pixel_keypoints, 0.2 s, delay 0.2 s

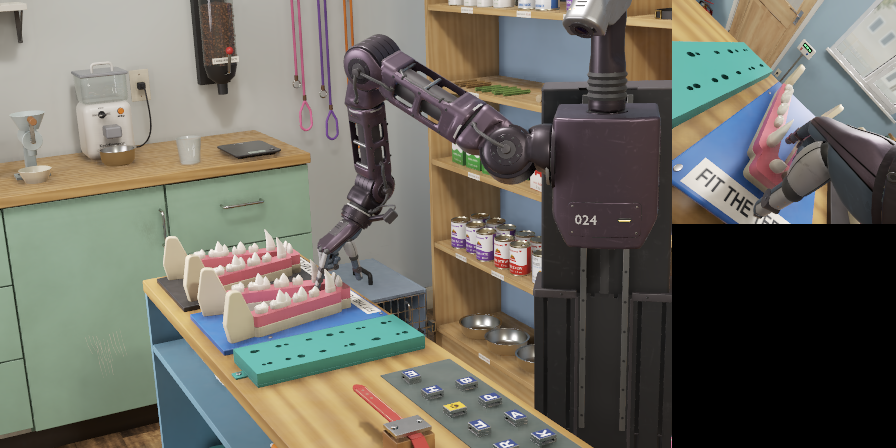R 5 110 1984, 6 96 27, -91 16 -39, 54, tips 13 -6 105, 12 85 105, 6 37 60, -8 33 54, -18 33 48. Base. Camera 712, -5 -96 -27

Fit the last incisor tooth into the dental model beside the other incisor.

R497492498518573500481584498t500496499i501504499m500500502r500500501l500499502 B500500500
